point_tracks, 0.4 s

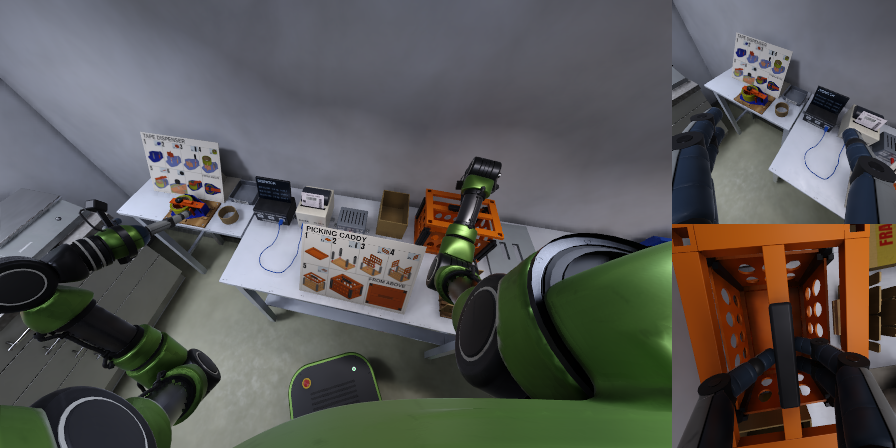R 501 -58 882, 18 69 70, -25 72 -65, 15, tips 0 -15 144, 12 17 146, -12 17 145. L -442 -7 538, -20 -35 91, 97 -19 14, 126, tips 0 75 145, 12 -74 147, -12 -74 147. Base. Camera 899, 0 -58 -81
0: (469.8, 183.6, 0.798)
1: (461.7, 205.3, 0.894)
2: (462.8, 211.4, 0.871)
3: (0.000, -0.015, 0.144)
4: (0.012, 0.017, 0.146)
5: (-0.012, 0.017, 0.145)
10: (116.7, 241.2, 0.428)
11: (183.4, 214.1, 0.548)
12: (117.2, 225.8, 0.527)
13: (0.000, 0.075, 0.145)
14: (0.012, -0.074, 0.147)
15: (-0.012, -0.074, 0.147)
base: (0.000, 0.000, 0.000)

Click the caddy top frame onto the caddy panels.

0: (470.8, 183.8, 0.799)
1: (462.7, 206.8, 0.890)
2: (463.3, 210.3, 0.877)
3: (0.000, 0.015, 0.127)
4: (0.012, -0.012, 0.131)
5: (-0.012, -0.011, 0.131)
10: (118.4, 241.0, 0.427)
11: (184.8, 213.9, 0.547)
12: (118.3, 225.5, 0.526)
base: (0.000, 0.002, 0.000)
